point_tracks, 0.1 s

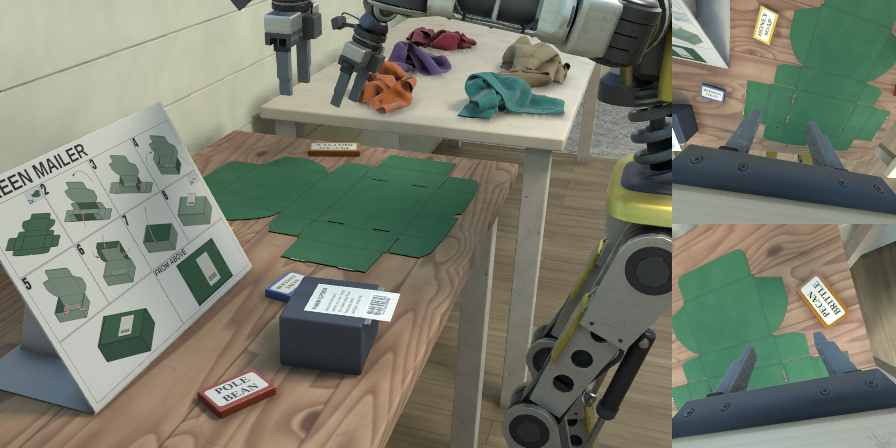R 20 -265 1747, -34 84 41, 43 -25 87, 78. L -68 -236 1374, 2 89 46, 38 -43 82, 60. Base. Camera 612, 0 -92 -40
0: (365.0, 43.7, 1.697)
1: (334.7, 99.7, 1.705)
2: (354.3, 94.3, 1.789)
10: (290.8, 7.4, 1.319)
11: (304.1, 73.5, 1.407)
12: (283.9, 87.7, 1.341)
base: (0.000, 0.000, 0.000)

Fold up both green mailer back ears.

0: (367.0, 45.3, 1.695)
1: (345.9, 105.4, 1.700)
2: (364.3, 97.9, 1.784)
10: (290.8, 7.6, 1.319)
11: (304.1, 73.7, 1.407)
12: (283.9, 87.9, 1.341)
